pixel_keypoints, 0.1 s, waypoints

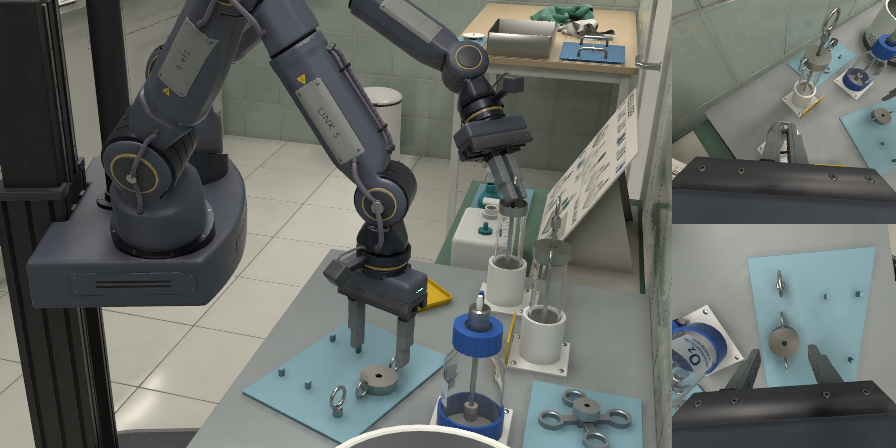R 58 165 1130, -1 91 42, -79 -26 55, 63. L 276 -47 1303, 31 92 -25, -89 18 -42, 8. Base. Camera 1486, 1 -91 -41

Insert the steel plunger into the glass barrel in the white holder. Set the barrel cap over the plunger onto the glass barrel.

R545599514 L649352500671455502681452499 B500500500
